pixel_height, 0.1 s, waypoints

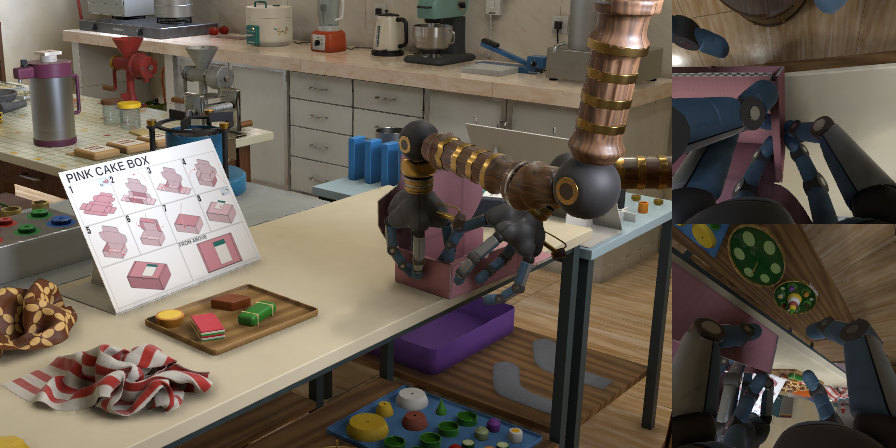R 274 677 1856, -62 78 9, -49 -29 -82, 92, tips 0 -56 179, 55 0 179, 0 55 179, -59 5 178. L 170 689 1934, 2 99 11, -3 11 -99, 16, tips 0 11 177, 27 -1 175, 1 -24 176, -11 0 177. Base. Camera 734, 0 29 96, 100 0 0

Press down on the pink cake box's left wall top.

R470282045499500497499t500500500i500500500m500500500r505494502 L416268046500500500484t500493496i495501498m498508496r511500493
